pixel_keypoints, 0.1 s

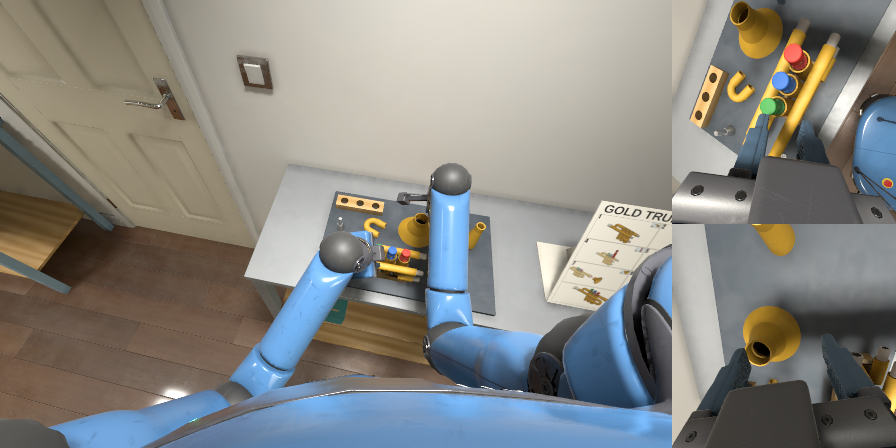R 261 2 830, 13 39 91, 0 92 -40, 80. L 87 77 743, 35 12 93, 8 98 -16, 34. Base. Camera 831, 0 -54 -84

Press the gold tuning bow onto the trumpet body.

R586466533579474527575522527 L515553519527568522528536516 B500500500
